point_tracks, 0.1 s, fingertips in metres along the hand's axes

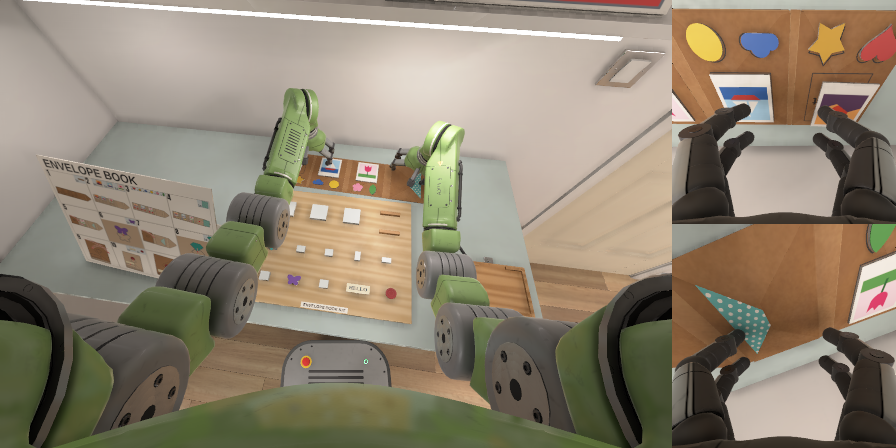R 243 -176 857, -2 6 100, -89 -46 1, 87, tips 19 -51 147, 18 51 146, -18 51 146, -18 -51 147. L -70 -228 873, 6 20 98, -98 -16 9, 75, tips 18 45 147, 18 -45 147, -18 -44 147, -18 45 147. Base. Head 0 60. Camera 692, 0 -50 -87
0: (422.4, 158.1, 0.738)
1: (423.9, 176.7, 0.857)
2: (394.9, 161.7, 0.858)
3 thumb: (0.019, -0.051, 0.147)
4 index: (0.018, 0.051, 0.146)
5 middle: (-0.018, 0.051, 0.146)
6 ring: (-0.018, -0.051, 0.147)
10: (308.2, 135.5, 0.756)
11: (300.1, 152.6, 0.877)
12: (327.8, 156.6, 0.868)
13 thumb: (0.018, 0.045, 0.147)
14 index: (0.018, -0.045, 0.147)
15 middle: (-0.018, -0.044, 0.147)
16 ring: (-0.018, 0.045, 0.147)
base: (0.000, 0.000, 0.000)
head: (-0.001, 1.050)

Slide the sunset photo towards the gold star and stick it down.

0: (422.2, 159.4, 0.742)
1: (423.5, 177.7, 0.861)
2: (394.5, 162.7, 0.861)
3 thumb: (0.019, -0.052, 0.147)
4 index: (0.018, 0.052, 0.146)
10: (292.3, 130.5, 0.769)
11: (286.7, 147.1, 0.891)
12: (313.6, 151.2, 0.882)
14 index: (0.018, -0.046, 0.146)
15 middle: (-0.018, -0.045, 0.147)
head: (-0.001, 1.048)
